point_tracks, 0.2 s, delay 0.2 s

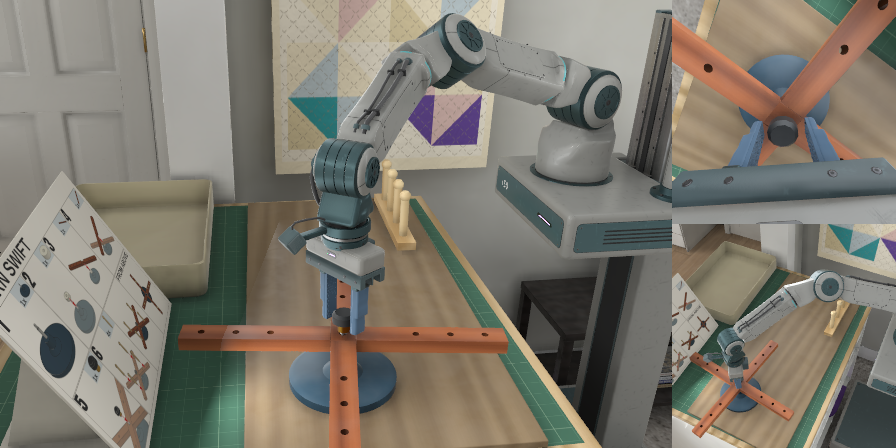R 10 133 933, -1 92 40, -68 -30 67, 47. Base. Camera 1418, 1 -92 -40
0: (343.7, 239.5, 0.885)
1: (358.8, 325.2, 0.910)
2: (326.5, 306.7, 0.955)
base: (0.000, 0.000, 0.000)

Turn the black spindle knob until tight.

0: (343.8, 239.3, 0.885)
1: (345.9, 320.4, 0.920)
2: (338.8, 310.9, 0.944)
